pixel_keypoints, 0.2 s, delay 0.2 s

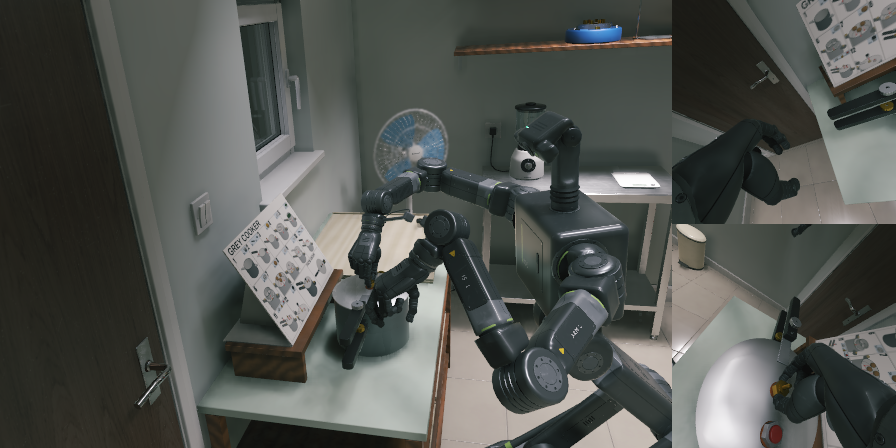R 98 160 1511, 8 92 38, -44 38 -82, 8, tips 13 30 124, 15 62 125, 7 44 67, -10 40 60, -21 39 54. L 121 192 1113, 8 92 38, 100 -8 0, 44, tips 15 -17 124, 24 -76 125, 6 -77 126, -10 -41 66, -21 -39 60. Base. Camera 911, -7 -92 -38

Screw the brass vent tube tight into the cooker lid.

R530526501537582495530585506t505509498i502491497m500501496r500501498l500501497 L554560500571636500543640500t500500500i500500500m500501500r500500500l500500500 B500500500
